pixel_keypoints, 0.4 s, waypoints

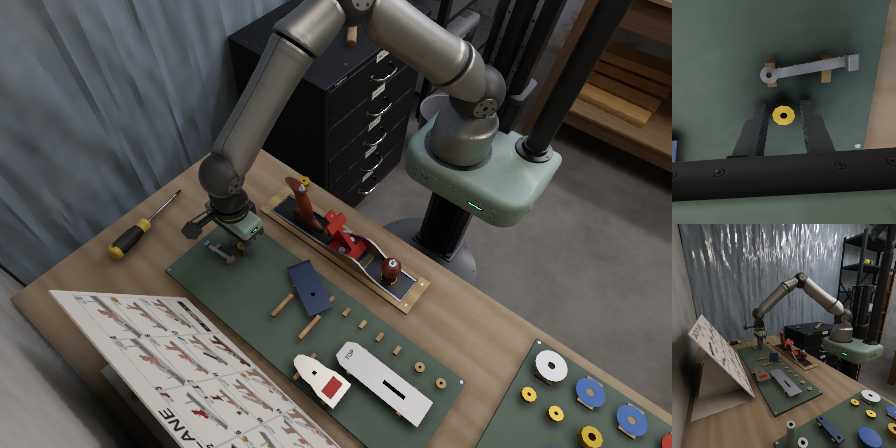R -201 44 935, -3 57 82, -78 -52 34, 31. Base. Camera 1639, 3 -57 -82

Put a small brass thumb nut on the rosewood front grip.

R396479499409533505402526494 B500500500
